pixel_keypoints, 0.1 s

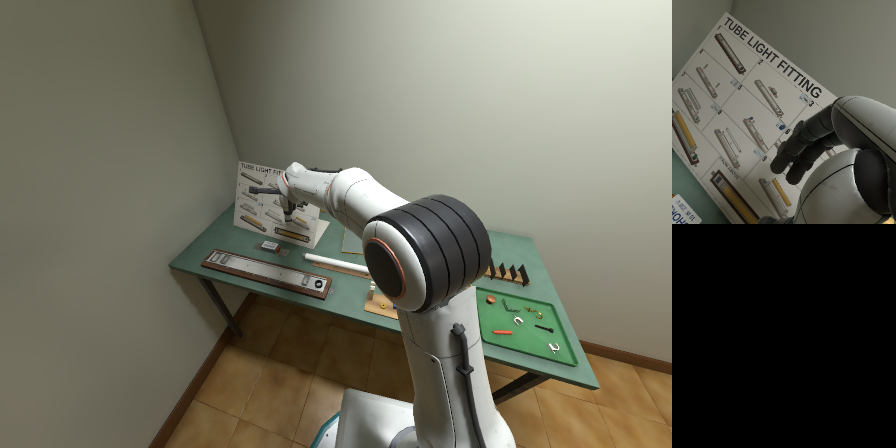R -173 -42 863, -19 64 74, -4 -76 65, 48, tips 21 32 177, 34 101 178, 9 101 178, -14 57 94, -30 55 85. Base. Camera 752, 0 -75 -67

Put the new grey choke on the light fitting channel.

R443454538441501527445479537t500500500i500499500m500500500r500500500l500499500
